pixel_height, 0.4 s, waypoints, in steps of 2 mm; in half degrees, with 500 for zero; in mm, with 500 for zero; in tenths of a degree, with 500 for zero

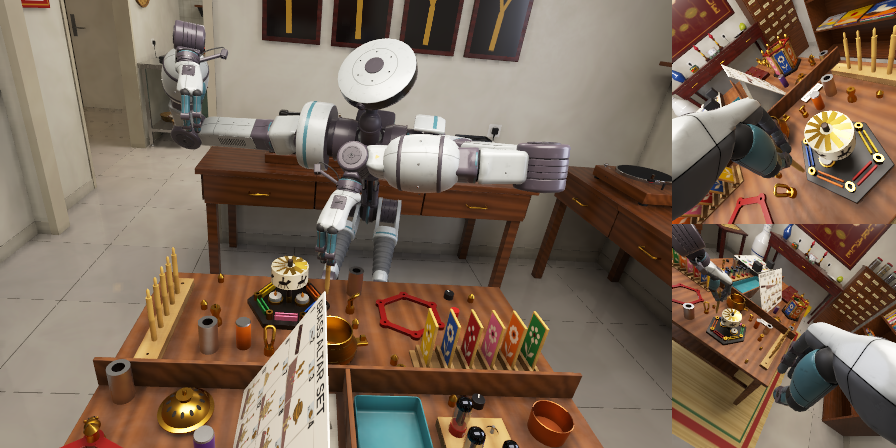R -382 321 1232, 0 100 0, 13 0 -99, 24, tips 21 35 153, 30 80 155, 6 81 154. L 25 556 939, -1 100 -1, 26 1 97, 0, tips 23 -52 152, 30 -70 153, 5 -73 152. Base. Camera 1475, 4 44 90, 100 -8 0

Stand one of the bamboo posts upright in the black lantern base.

R194123577t501499500i500500500m500500500 L322256453497500502501t499491497i500505498m501505498 B500500500
